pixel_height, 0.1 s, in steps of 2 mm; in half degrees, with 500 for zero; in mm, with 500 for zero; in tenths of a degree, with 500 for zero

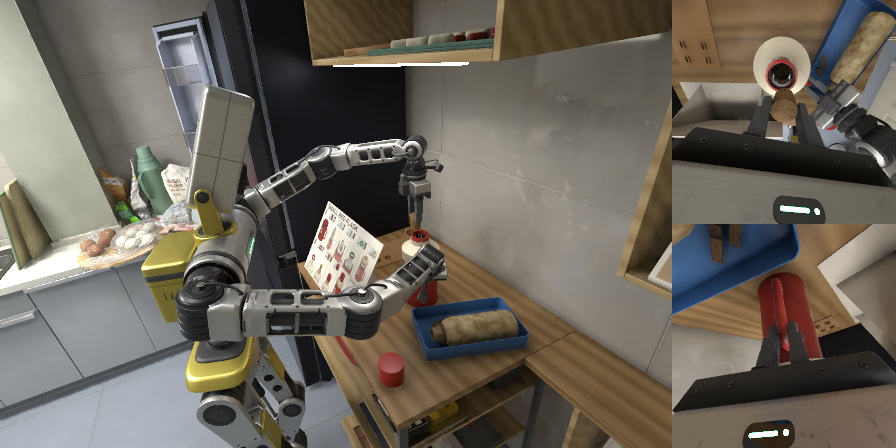R 194 668 862, 6 79 61, -99 0 10, 14. L 187 480 938, 0 100 0, 22 0 -98, 34. Base. Camera 1630, -5 46 89, 99 12 0

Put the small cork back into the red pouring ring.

R422279481500500500487 L419216569500489500490 B500500500
